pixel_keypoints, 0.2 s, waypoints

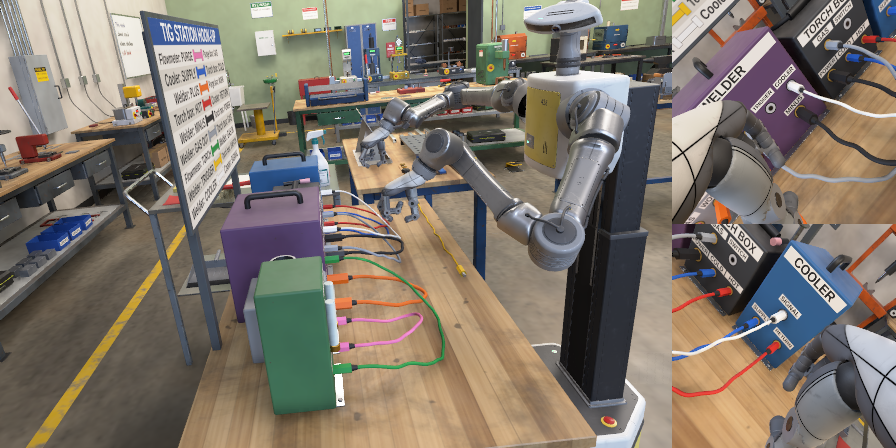R 143 -222 1831, 4 92 39, -94 16 -29, 17, tips 16 28 122, 18 74 124, 7 47 80, -11 43 71. L 168 -8 1271, 4 94 33, 97 5 -25, 16, tips 16 -28 122, 17 -73 123, 7 -47 80, -11 -44 71. Base. Camera 650, -9 -93 -36

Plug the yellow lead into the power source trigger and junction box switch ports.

R538366510545410508533412510t500500500i500500500m500500500r500500500 L566432485573497489562498484t500500500i500500500m500500500r500500500
